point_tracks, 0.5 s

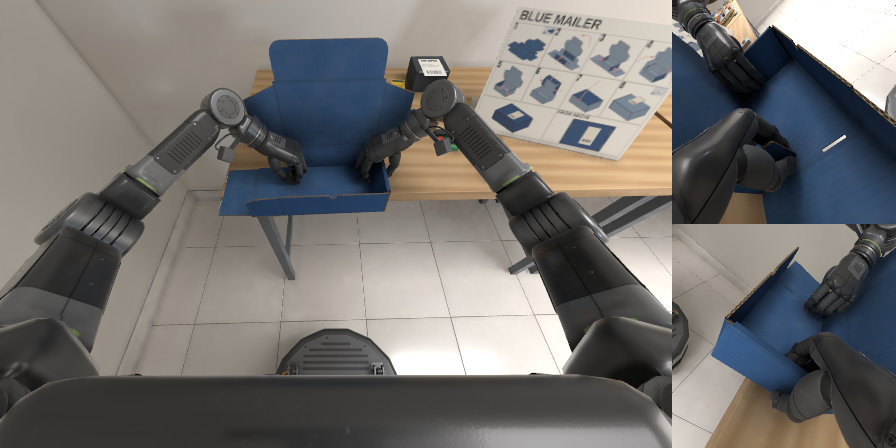R 109 -123 635, -1 53 85, -100 4 -4, 24, tips 15 32 123, 21 71 125, 4 72 125, -12 71 121, -28 68 109. L -118 -116 639, 2 52 85, -100 2 1, 0, tips 19 -43 122, 20 -55 124, 4 -51 123, -12 -48 120, -28 -52 110. Base. Head 0 55. Camera 1355, 0 -53 -85
0: (384.5, 138.7, 0.533)
1: (384.5, 175.9, 0.636)
2: (367.8, 176.5, 0.634)
3: (0.015, 0.032, 0.123)
4: (0.021, 0.071, 0.125)
5: (0.004, 0.072, 0.125)
6: (-0.012, 0.071, 0.121)
7: (-0.028, 0.068, 0.109)
10: (280.9, 142.7, 0.537)
11: (286.9, 179.3, 0.639)
12: (294.4, 179.1, 0.639)
13: (0.019, -0.043, 0.122)
14: (0.020, -0.055, 0.124)
15: (0.004, -0.051, 0.123)
16: (-0.012, -0.048, 0.120)
17: (-0.028, -0.052, 0.110)
base: (0.000, 0.000, 0.000)
head: (-0.002, 0.959)

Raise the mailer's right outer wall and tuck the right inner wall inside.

0: (385.3, 136.9, 0.531)
1: (382.5, 174.6, 0.634)
2: (371.9, 175.0, 0.633)
3: (0.016, 0.046, 0.118)
4: (0.020, 0.057, 0.122)
5: (0.004, 0.065, 0.124)
6: (-0.012, 0.069, 0.121)
7: (-0.028, 0.067, 0.109)
10: (282.2, 149.6, 0.553)
11: (286.8, 184.5, 0.654)
12: (294.1, 184.5, 0.654)
13: (0.021, -0.073, 0.104)
14: (0.020, -0.035, 0.115)
15: (0.005, -0.045, 0.120)
16: (-0.012, -0.047, 0.119)
17: (-0.028, -0.053, 0.110)
